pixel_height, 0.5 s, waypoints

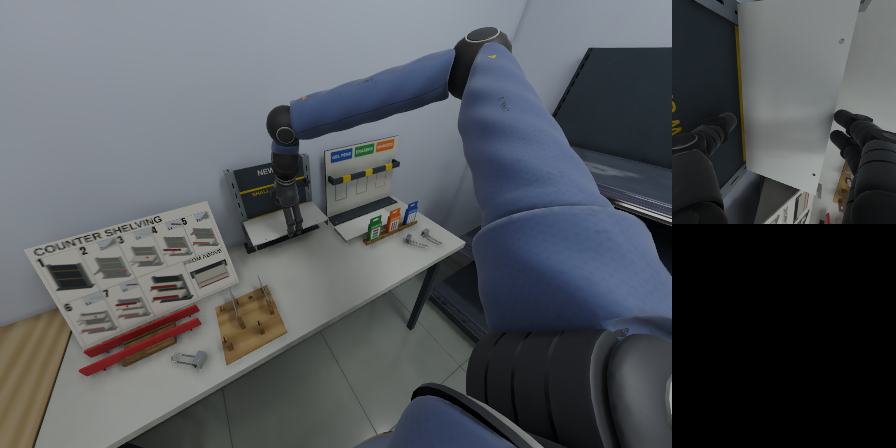R -186 483 675, -18 94 29, 49 34 -80, 129, tips 0 -75 177, 15 76 178, -15 76 178. Base. Camera 656, 0 61 79, 100 0 0

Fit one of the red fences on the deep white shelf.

R282208203500500500490t500507500i500490500m500490500 B500500500
